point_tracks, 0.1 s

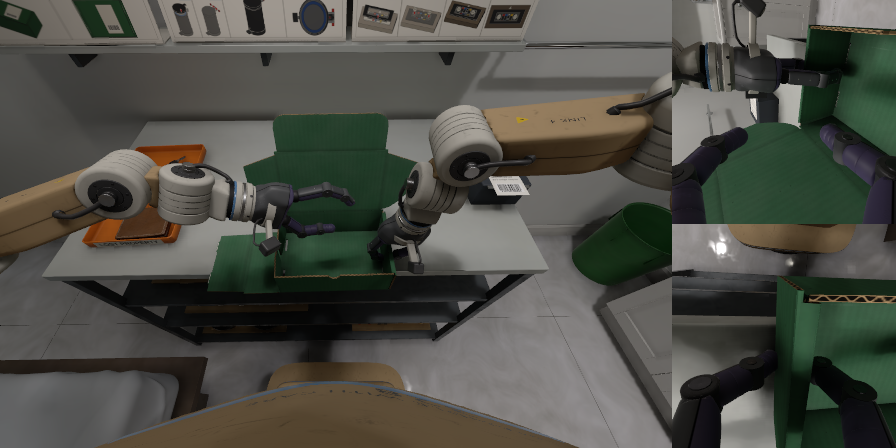R 107 71 569, -14 52 84, -99 -5 -14, 3, tips 0 -11 143, 0 9 144. L 2 -15 468, 88 11 46, -42 60 68, 60, tips 0 38 146, 0 -38 147. Base. Head 0 54. Camera 1311, 0 -58 -81
0: (404.6, 228.1, 0.468)
1: (389.4, 256.1, 0.571)
2: (379.2, 255.7, 0.567)
3: (0.000, -0.011, 0.143)
4: (0.000, 0.009, 0.144)
10: (268.8, 204.9, 0.414)
11: (326.9, 227.5, 0.496)
12: (345.9, 199.6, 0.441)
13: (0.000, 0.038, 0.146)
14: (0.000, -0.038, 0.147)
base: (0.000, 0.000, 0.000)
head: (-0.002, 0.944)

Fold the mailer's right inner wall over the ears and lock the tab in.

0: (409.5, 239.1, 0.461)
1: (389.5, 256.2, 0.572)
2: (380.8, 256.0, 0.569)
3: (0.000, 0.001, 0.138)
4: (0.000, -0.007, 0.137)
10: (302.1, 199.5, 0.434)
11: (352.4, 222.0, 0.516)
12: (373.8, 194.7, 0.462)
14: (0.000, -0.038, 0.146)
base: (0.000, 0.000, 0.001)
